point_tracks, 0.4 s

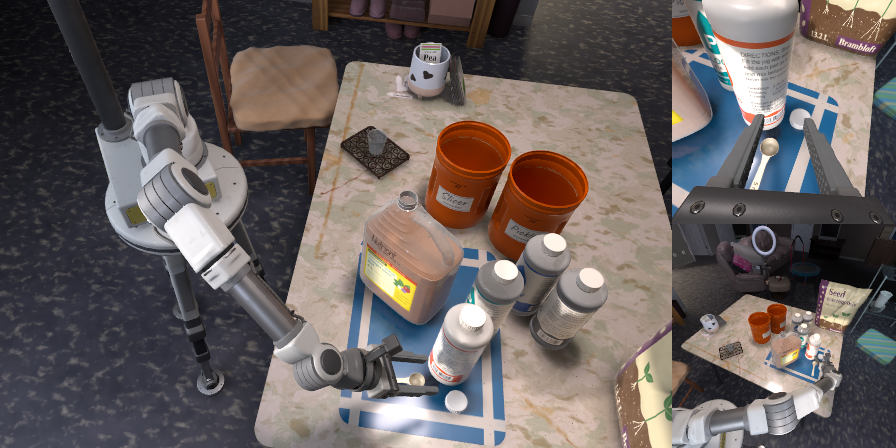R 164 276 954, 79 22 58, 21 79 -58, 49. Camera 1021, 2 -60 -80
0: (375.9, 370.2, 0.885)
1: (419.1, 356.0, 0.974)
2: (430.7, 392.1, 0.934)

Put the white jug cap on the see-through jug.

0: (391.0, 390.7, 0.909)
1: (435.6, 380.8, 0.991)
2: (443.4, 417.9, 0.950)
